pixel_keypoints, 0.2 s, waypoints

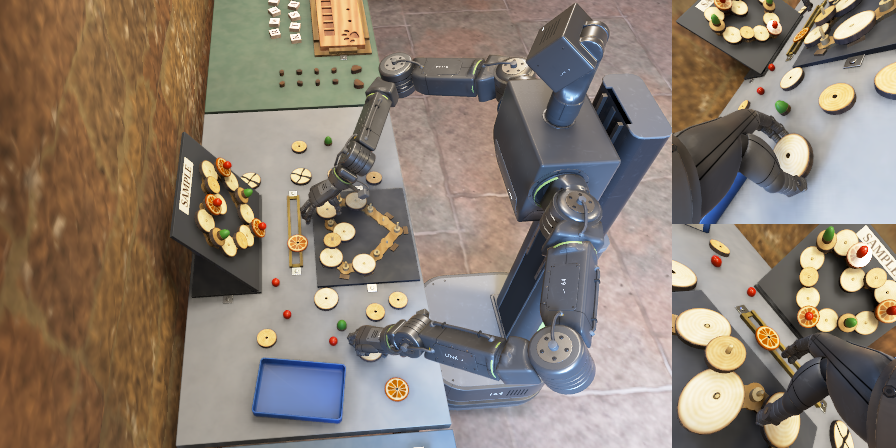R -36 -23 1524, 0 60 80, -96 23 -17, 74, tips 13 -4 105, 20 82 105, 5 82 105, -8 34 52, -19 33 47. L 81 291 1335, 0 60 80, 90 35 -25, 56, tips 13 -5 105, 20 -74 105, 5 -74 105, -9 -34 55, -18 -33 50. Base. Camera 1259, 1 -60 -80

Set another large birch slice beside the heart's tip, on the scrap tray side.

R468465478487500482451517478t500500500i500500500m500500500r500500502l501500501 L538621482547667485523651482t501484499i499507500m500507499r500500497l501500498 B500500500
